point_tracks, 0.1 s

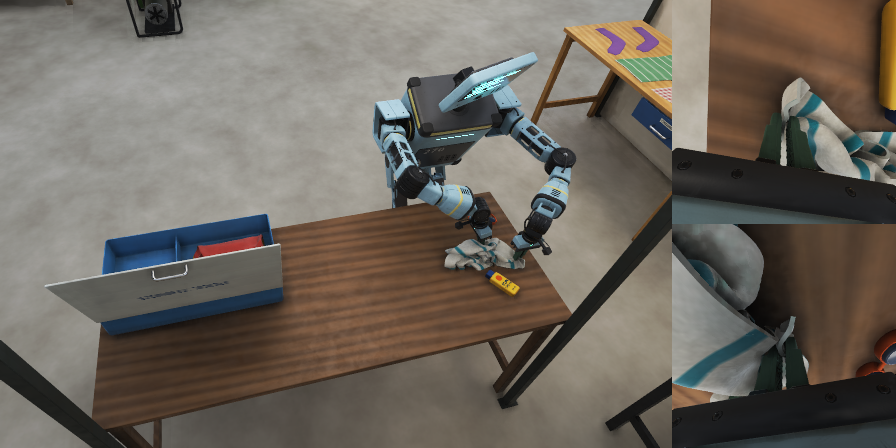R 611 75 1893, 26 64 72, -23 -69 69, 6. L 746 135 1842, -9 67 74, -96 15 -25, 8. Base. Camera 1488, 3 -66 -75
0: (479.1, 222.5, 1.806)
1: (481.4, 242.9, 1.884)
2: (478.6, 238.5, 1.902)
10: (528.9, 237.0, 1.753)
11: (513.9, 256.4, 1.839)
12: (519.7, 255.2, 1.846)
base: (0.000, 0.000, 0.000)

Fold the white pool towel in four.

0: (479.5, 219.0, 1.790)
1: (481.7, 239.7, 1.868)
2: (479.0, 235.4, 1.886)
10: (531.4, 232.1, 1.735)
11: (516.4, 251.9, 1.820)
12: (521.0, 250.8, 1.827)
